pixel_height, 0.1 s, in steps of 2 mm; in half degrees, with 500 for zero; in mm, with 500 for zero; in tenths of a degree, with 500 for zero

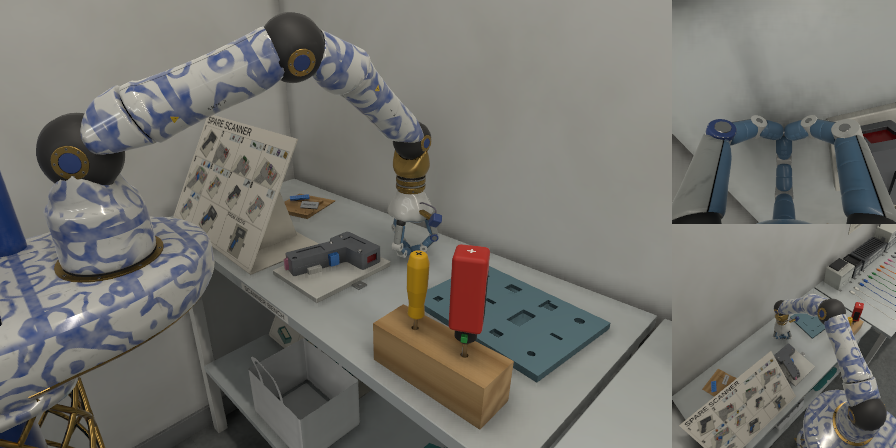R 135 488 900, -1 100 2, -100 -1 10, 2, tips 0 -10 132, 8 5 131, -7 4 132. Base. Camera 1303, -2 42 91, 100 5 0

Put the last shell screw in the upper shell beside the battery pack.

R408248412500500500498t500503498i497498498m503498498 B500500500
